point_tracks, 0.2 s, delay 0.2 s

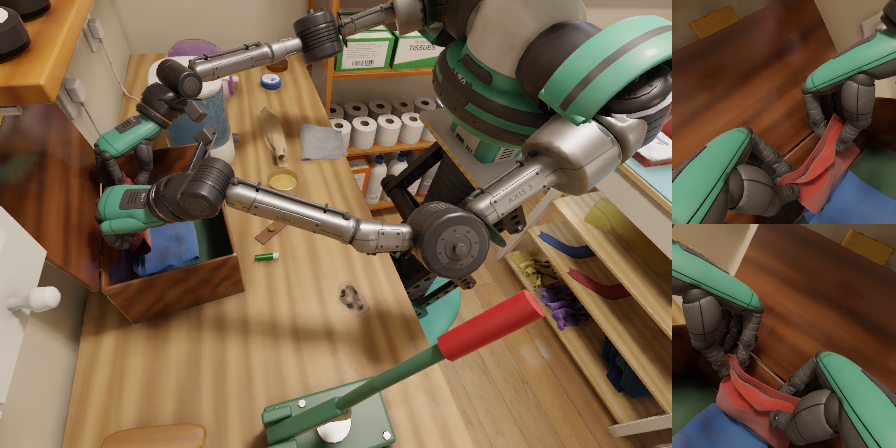R -376 -59 614, -20 84 51, -70 25 -67, 3, tips 16 35 125, 22 54 127, 4 52 126, -13 48 122, -28 49 109. L -339 1 567, -40 42 81, 92 20 35, 0, tips 17 -37 126, 24 -53 126, 6 -50 127, -13 -47 122, -28 -48 109. Base. Camera 614, 10 -62 -78
0: (120.3, 125.9, 0.553)
1: (135.5, 189.7, 0.621)
2: (121.7, 191.9, 0.606)
3: (0.016, 0.035, 0.125)
4: (0.022, 0.054, 0.127)
5: (0.004, 0.052, 0.126)
6: (-0.013, 0.048, 0.122)
7: (-0.028, 0.049, 0.109)
10: (125.9, 187.0, 0.469)
11: (139.9, 224.6, 0.570)
12: (126.5, 222.2, 0.563)
13: (0.017, -0.037, 0.126)
14: (0.024, -0.053, 0.126)
15: (0.006, -0.050, 0.127)
16: (-0.013, -0.047, 0.122)
17: (-0.028, -0.048, 0.109)
base: (0.000, 0.000, 0.000)

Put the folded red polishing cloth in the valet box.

0: (122.0, 130.2, 0.560)
1: (136.9, 192.7, 0.629)
2: (125.0, 194.8, 0.616)
3: (0.018, 0.067, 0.111)
4: (0.019, 0.034, 0.118)
5: (0.005, 0.044, 0.122)
10: (129.4, 192.6, 0.476)
11: (142.6, 228.9, 0.577)
12: (129.4, 226.6, 0.570)
13: (0.019, -0.070, 0.111)
14: (0.019, -0.032, 0.117)
15: (0.005, -0.039, 0.121)
16: (-0.013, -0.048, 0.122)
17: (-0.028, -0.049, 0.109)
